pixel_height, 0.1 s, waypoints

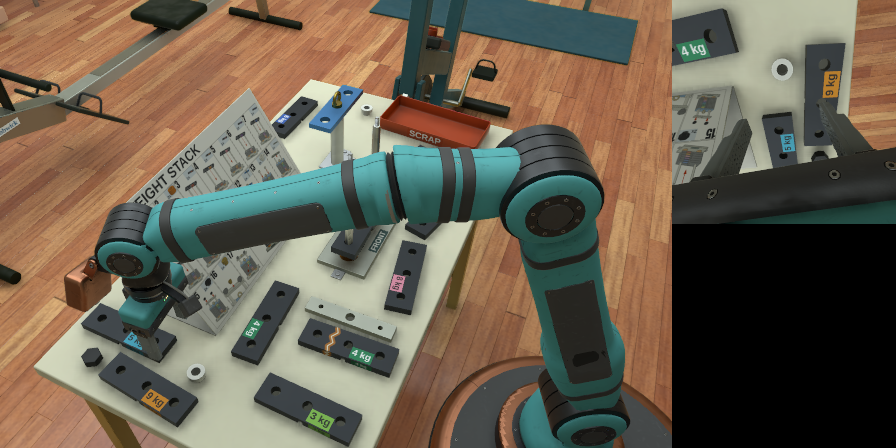R -283 795 543, 0 100 1, -34 1 -94, 74. Base. Camera 914, 0 71 71, 100 0 0

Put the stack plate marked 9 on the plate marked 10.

R142362077499518501500 B501500500
